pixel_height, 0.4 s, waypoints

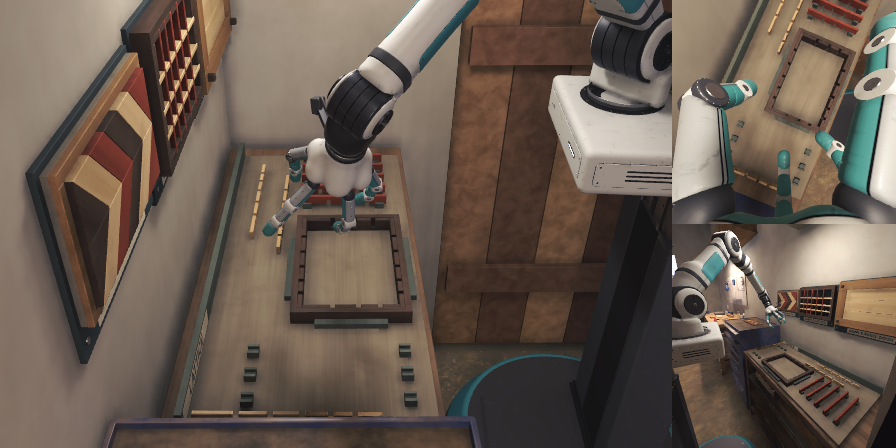R -17 586 953, -18 85 49, 82 41 -40, 94, tips 0 -61 147, 112 -37 129, 30 42 147, -30 42 147, -112 -37 129. Base. Camera 881, 0 56 83, 100 1 0

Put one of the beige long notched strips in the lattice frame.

R314248239467534499468t500515500i501500500m489484500r511485500l499500500
